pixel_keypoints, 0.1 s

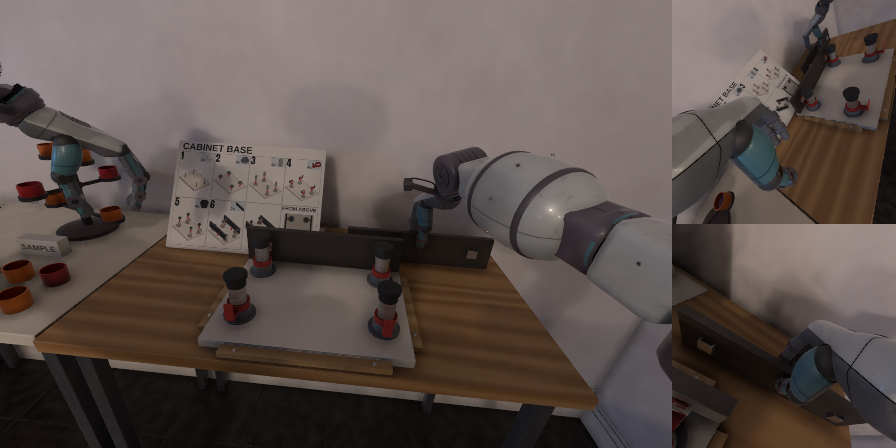R 223 44 798, -6 90 42, 8 -42 91, 10, tips 22 45 151, 34 75 154, 9 75 153. L -416 -40 551, -5 90 43, -69 27 -67, 52, tips 21 -22 153, 34 -94 155, 9 -94 155. Camera 436, 5 -90 -43

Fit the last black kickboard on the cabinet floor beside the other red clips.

R592448488584515494583510484t504532485i497484494m499482491 L256367500t500499501
